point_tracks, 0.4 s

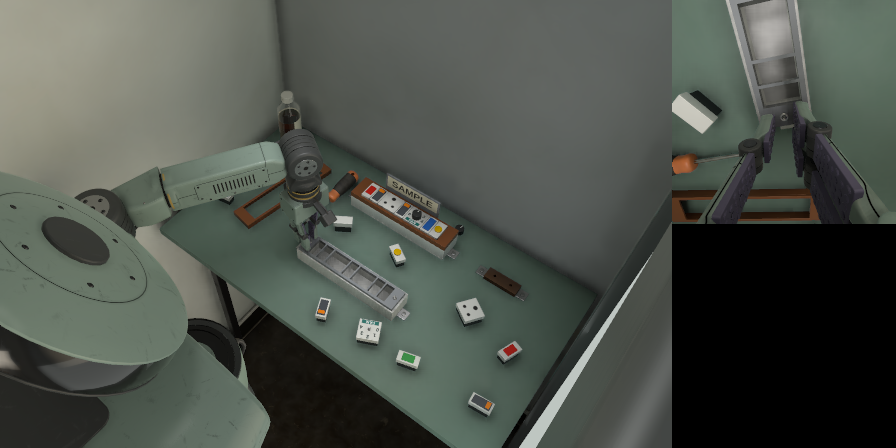R -60 23 1323, 1 60 80, -76 53 -38, 17. Base. Camera 1130, -1 -60 -80
0: (303.5, 197.8, 1.227)
1: (313.3, 229.2, 1.330)
2: (299.7, 238.5, 1.316)
base: (0.000, 0.000, 0.000)

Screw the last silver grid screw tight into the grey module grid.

0: (302.5, 199.6, 1.224)
1: (305.3, 228.8, 1.331)
2: (305.9, 242.9, 1.309)
